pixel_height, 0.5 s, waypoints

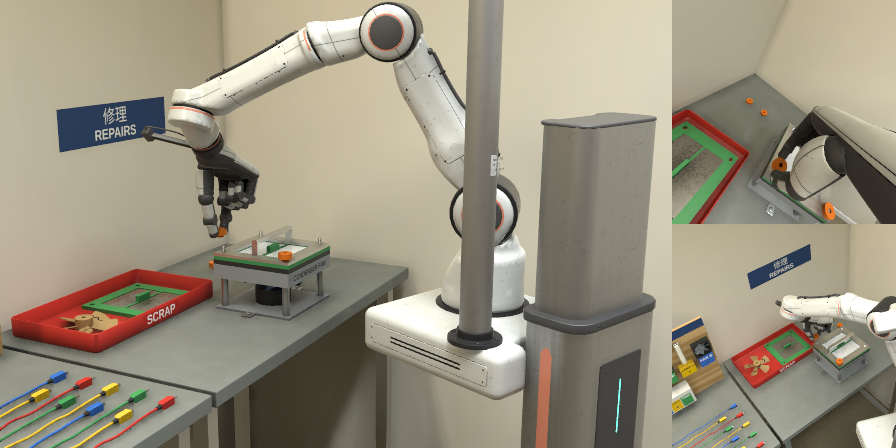R -248 425 1814, -2 100 1, 38 0 92, 12, tips 22 42 176, 22 85 178, 9 64 89, -15 61 79, -31 60 72. Base. Camera 605, 0 23 97, 100 0 0

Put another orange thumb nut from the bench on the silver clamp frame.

R221232165499508499488t502518495i503484495m500499500r500501500l501500500 B500500500
